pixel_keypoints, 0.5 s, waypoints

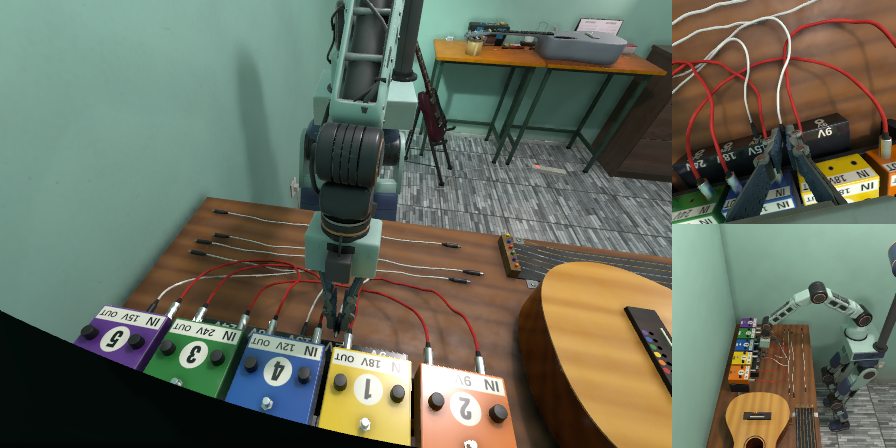R 4 152 513, -4 82 57, 98 14 -12, 9. Base. Camera 545, 1 -73 -69

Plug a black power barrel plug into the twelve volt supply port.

R510574584500645572511649575 B500500500
